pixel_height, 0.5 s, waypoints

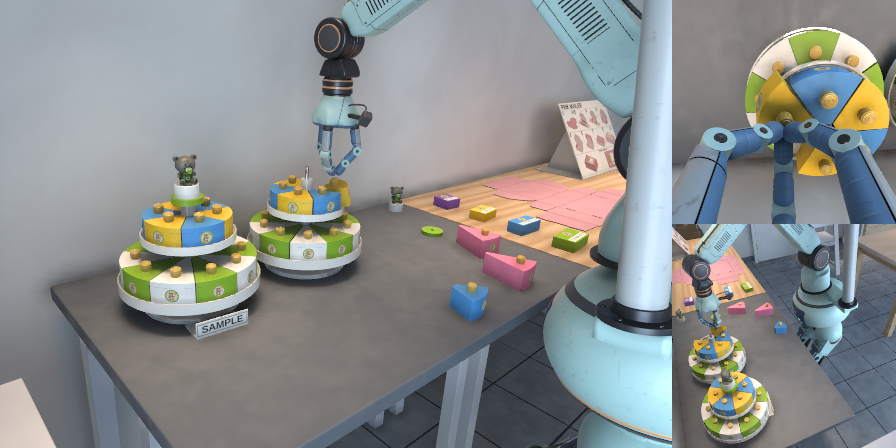R 8 251 1014, 0 100 0, -99 0 -13, 0, tips 0 -9 144, 7 4 143, -7 3 143. Base. Camera 455, 2 34 94, 100 -5 0

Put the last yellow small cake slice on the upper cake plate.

R333167207500500500530t500486502i513508503m487508503 B500500500
